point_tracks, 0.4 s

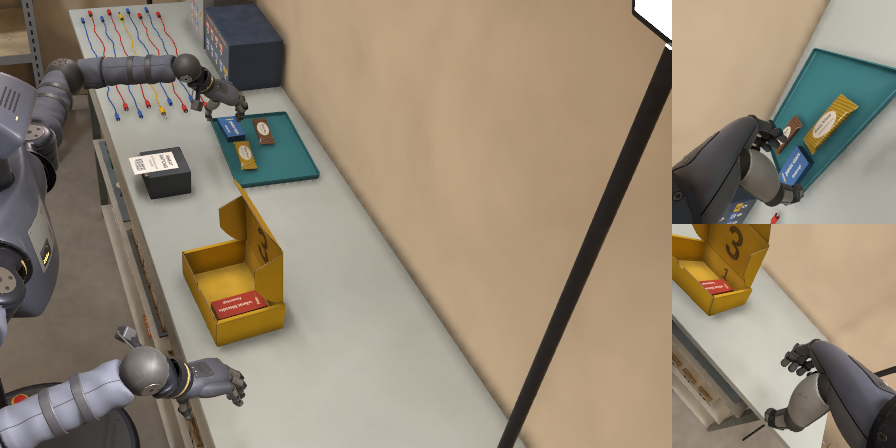R -224 311 1314, -4 73 68, 77 -42 49, 64, tips 15 7 124, 21 86 125, 4 86 125, -12 87 122, -27 85 110. L -314 -300 2109, -18 47 86, -97 6 -23, 64, tips 15 -7 124, 21 -87 125, 4 -86 125, -13 -87 122, -27 -89 109. Base. Camera 1260, 10 -76 -64
0: (201.5, 358.8, 1.232)
1: (186.5, 413.2, 1.294)
2: (227.3, 387.8, 1.335)
3: (0.015, 0.007, 0.124)
4: (0.021, 0.086, 0.125)
5: (0.004, 0.086, 0.125)
6: (-0.012, 0.087, 0.122)
7: (-0.027, 0.085, 0.110)
10: (225.6, 89.4, 2.006)
11: (208.2, 116.5, 2.100)
12: (238.3, 115.8, 2.119)
13: (0.015, -0.007, 0.124)
14: (0.021, -0.087, 0.125)
15: (0.004, -0.086, 0.125)
16: (-0.013, -0.087, 0.122)
17: (-0.027, -0.089, 0.109)
base: (0.000, 0.000, 0.000)

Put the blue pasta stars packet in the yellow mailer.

0: (201.8, 358.8, 1.232)
1: (186.7, 413.2, 1.294)
2: (227.4, 387.8, 1.335)
4: (0.021, 0.087, 0.125)
7: (-0.027, 0.086, 0.109)
10: (235.0, 80.5, 2.088)
11: (215.5, 108.4, 2.174)
12: (243.5, 104.9, 2.205)
17: (-0.027, -0.090, 0.109)
